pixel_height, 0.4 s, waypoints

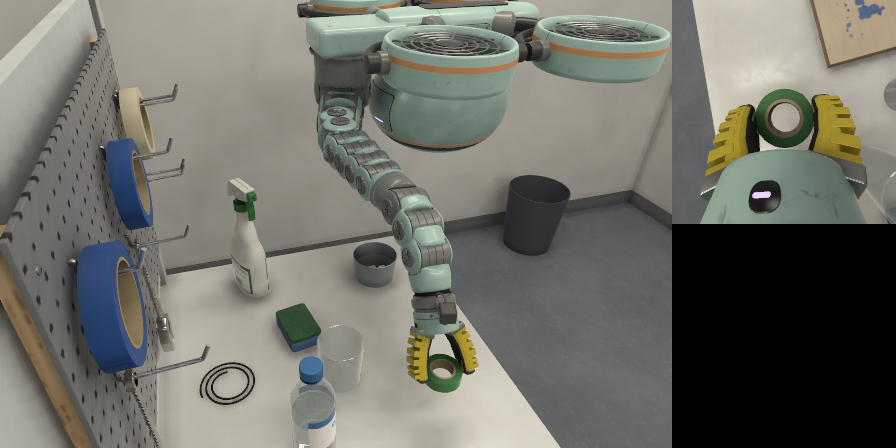R 169 625 525, 13 81 -58, -97 -1 -23, 56. Camera 736, 0 55 84, 100 0 0

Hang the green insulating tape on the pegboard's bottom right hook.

R412326208472536509490
